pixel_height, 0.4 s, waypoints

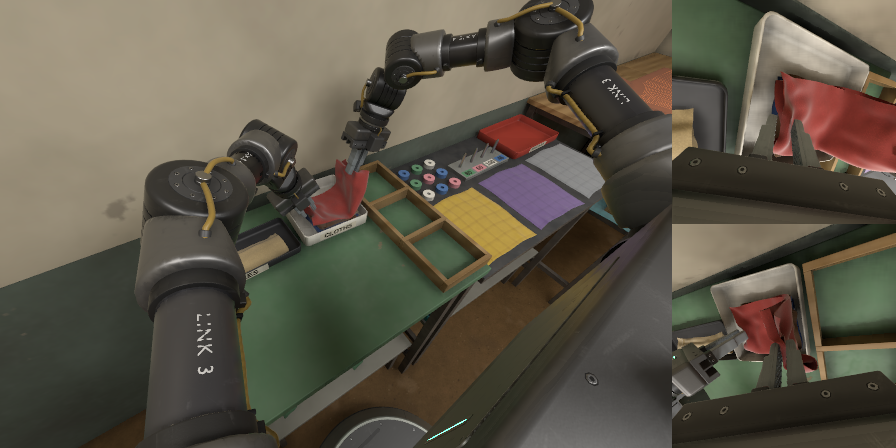R 65 482 638, -28 95 -13, 80 31 51, 8. L -50 561 563, 29 90 33, 77 -42 47, 21. Base. Camera 615, 3 74 67, 100 -5 0

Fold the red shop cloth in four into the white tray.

R351168133500500500496 L300206072
